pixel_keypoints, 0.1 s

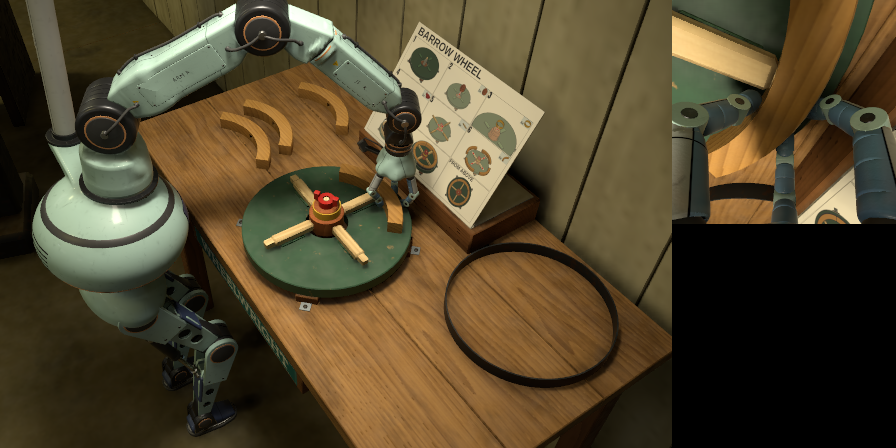R 131 -61 1626, -3 70 72, 90 -29 32, 36, tips 0 -30 146, 18 16 145, -20 13 145. Base. Camera 1207, 0 -69 -73

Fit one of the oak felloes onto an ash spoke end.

R559404501543467500566456502t500496500i504501500m496502500 B500500500
